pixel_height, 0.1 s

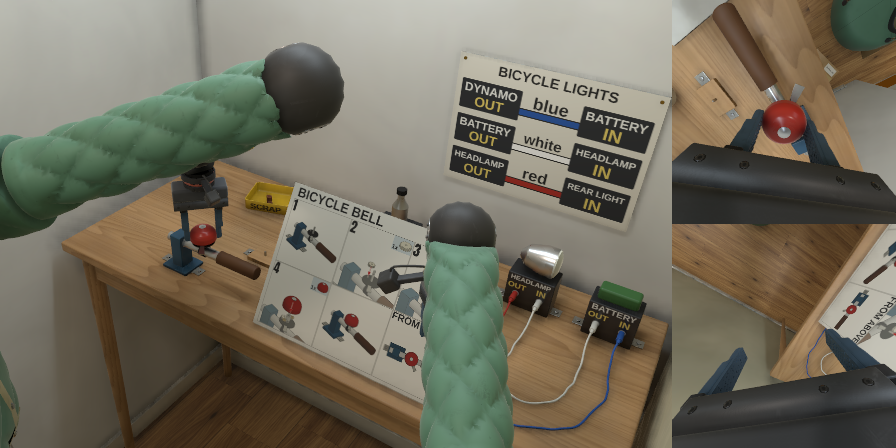R 174 665 682, 0 100 0, -19 0 98, 110. L -255 800 1176, 0 100 0, -96 0 -26, 56. Base. Camera 917, 2 55 84, 100 -4 0

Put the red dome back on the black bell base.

R439356252500500500500 L203231117500538500491 B500500500
